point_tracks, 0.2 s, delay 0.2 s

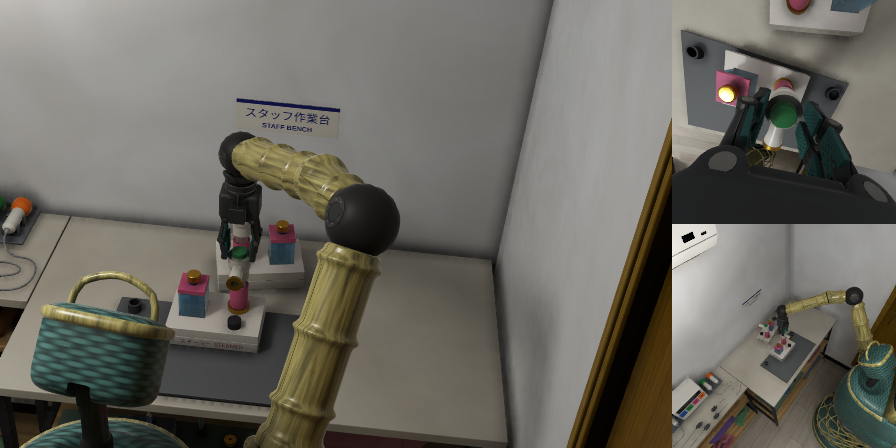R -201 48 2040, -7 81 59, 99 10 -2, 46. Camera 1481, 7 -81 -59
0: (239.6, 199.1, 1.969)
1: (223.4, 244.5, 2.041)
2: (254.5, 247.7, 2.039)

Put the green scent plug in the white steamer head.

0: (238.0, 180.9, 1.925)
1: (215.2, 227.3, 1.997)
2: (259.5, 231.9, 1.994)
